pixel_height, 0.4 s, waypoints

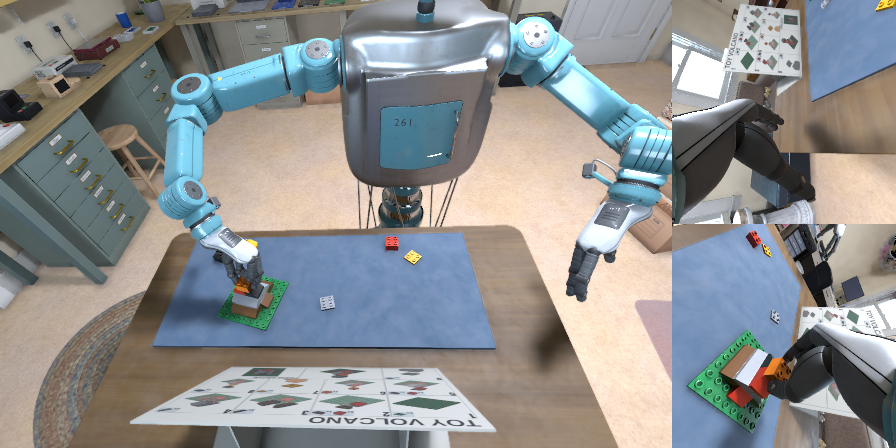R -254 597 391, -10 95 -29, 95 1 -32, 17, tips 15 24 124, 15 68 125, 6 45 63. L 420 529 328, 20 94 -28, 81 0 58, 96, tips 15 12 123, 21 -106 124, 4 -106 125. Base. Camera 685, -6 73 68, 100 9 0

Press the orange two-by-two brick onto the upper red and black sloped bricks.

R244280093500500499510t501492500i501508500m500499504 L592273156 B500500500
